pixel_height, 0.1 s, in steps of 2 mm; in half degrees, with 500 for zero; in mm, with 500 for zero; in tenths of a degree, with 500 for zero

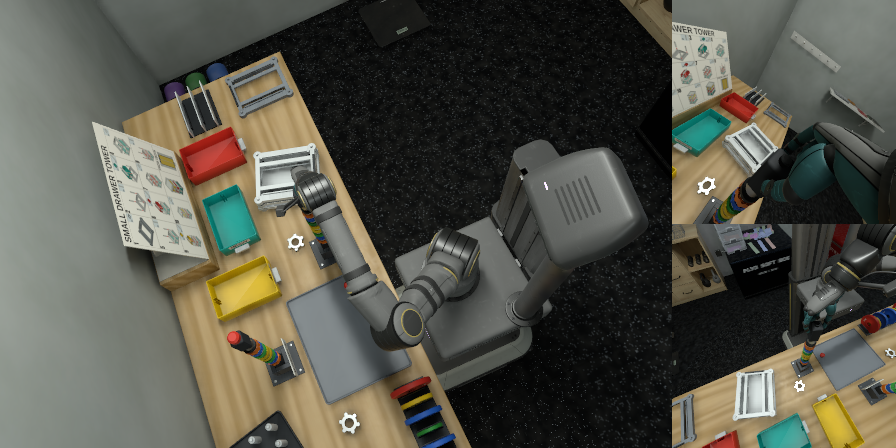R -263 1111 540, -19 98 -4, -27 -1 96, 21, tips 14 16 104, 14 62 105, 6 37 54. Base. Camera 2268, -15 92 37, 99 16 0

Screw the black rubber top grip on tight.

R299191580499445499514t499491500i499509500m500500504 B500500500
